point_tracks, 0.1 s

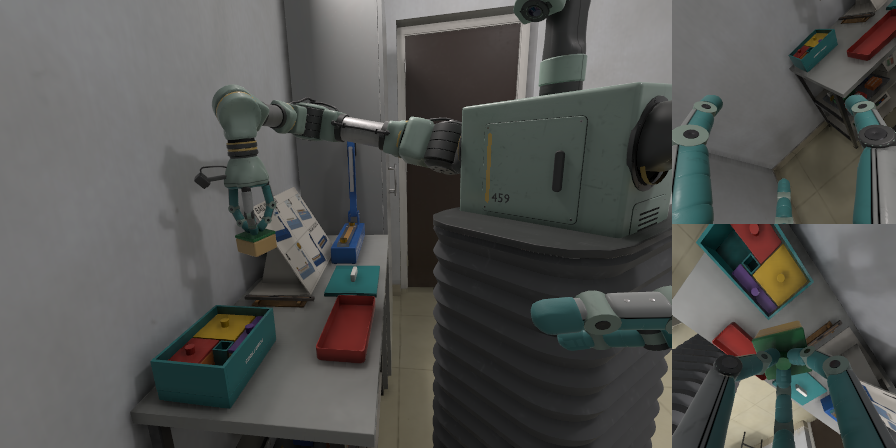R -175 6 719, 7 95 30, -14 -29 95, 11, tips 0 -14 146, 12 6 146, -11 6 145. L 168 109 214, -80 38 47, 45 -14 88, 142, tips 0 82 147, 71 -41 147, -71 -41 147. Base. Camera 1279, -6 -97 -24
0: (244.9, 169.8, 0.683)
1: (252.7, 227.9, 0.704)
2: (254.0, 223.7, 0.733)
3: (0.000, -0.014, 0.146)
4: (0.012, 0.006, 0.146)
5: (-0.011, 0.006, 0.145)
10: (895.8, 359.2, 0.158)
11: (575.2, 338.1, 0.286)
12: (644.3, 506.7, 0.143)
13: (0.000, 0.082, 0.147)
14: (0.071, -0.041, 0.147)
15: (-0.071, -0.041, 0.147)
base: (0.000, 0.000, 0.000)

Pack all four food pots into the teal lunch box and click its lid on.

0: (230.7, 191.1, 0.634)
1: (239.8, 252.0, 0.659)
2: (239.2, 248.6, 0.678)
3: (0.000, 0.006, 0.134)
4: (-0.009, -0.010, 0.130)
5: (0.010, -0.008, 0.129)
10: (895.8, 358.7, 0.158)
11: (575.5, 338.0, 0.286)
12: (644.6, 505.7, 0.143)
